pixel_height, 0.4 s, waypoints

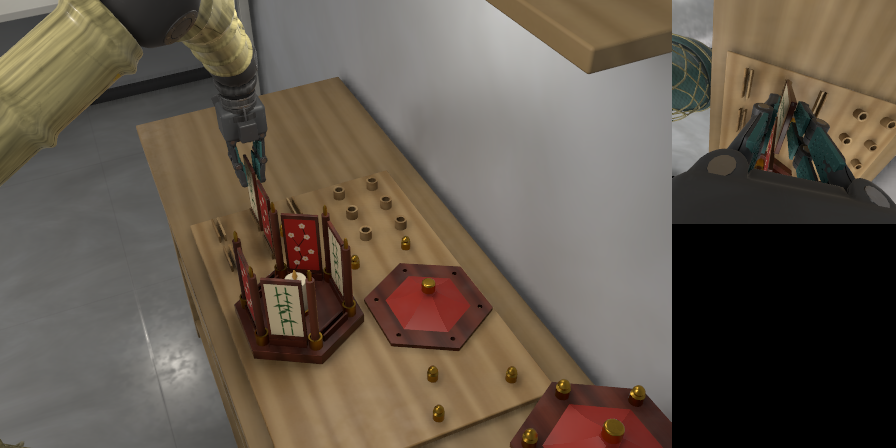R -208 832 1147, 0 100 -1, 93 0 37, 22. Base. Camera 974, -3 65 76, 100 5 0

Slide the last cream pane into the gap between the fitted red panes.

R249173133500500500500 B500500500
